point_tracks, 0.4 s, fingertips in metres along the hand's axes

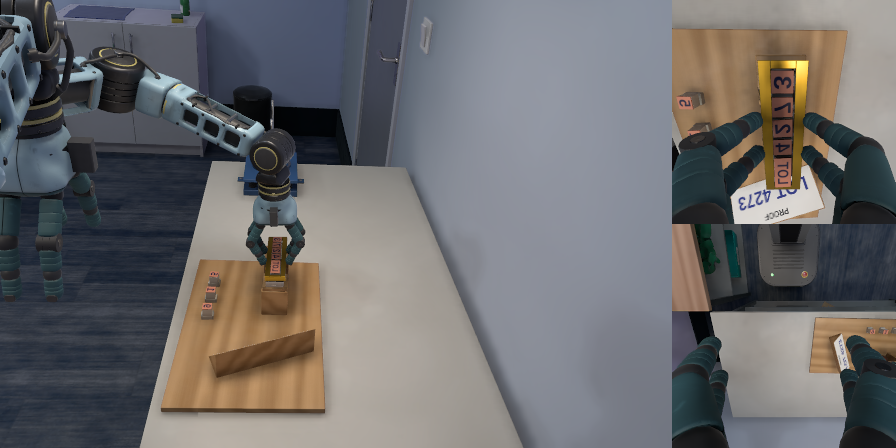R -290 25 580, -8 85 52, -8 -52 85, 112, tips 19 -66 131, 19 66 131, -19 66 131, -19 -66 131. L -118 59 1116, -2 86 52, 100 0 5, 35, tips 19 25 131, 19 -27 131, -19 -26 131, -19 25 131. Camera 746, 8 -85 -52
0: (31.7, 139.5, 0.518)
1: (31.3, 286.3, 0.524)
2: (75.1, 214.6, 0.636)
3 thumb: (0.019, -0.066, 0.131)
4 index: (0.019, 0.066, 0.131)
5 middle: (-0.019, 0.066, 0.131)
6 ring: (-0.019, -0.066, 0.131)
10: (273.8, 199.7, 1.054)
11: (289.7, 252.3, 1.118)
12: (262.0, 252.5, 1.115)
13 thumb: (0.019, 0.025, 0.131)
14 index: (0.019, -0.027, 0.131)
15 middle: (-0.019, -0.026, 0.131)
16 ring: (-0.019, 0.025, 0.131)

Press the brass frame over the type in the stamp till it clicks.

0: (31.0, 139.3, 0.518)
1: (30.7, 286.1, 0.524)
2: (74.6, 214.5, 0.636)
10: (275.4, 203.1, 1.057)
11: (286.0, 255.5, 1.121)
12: (265.7, 255.1, 1.119)
13 thumb: (0.019, 0.019, 0.129)
14 index: (0.019, -0.017, 0.129)
15 middle: (-0.019, -0.016, 0.128)
16 ring: (-0.019, 0.016, 0.129)
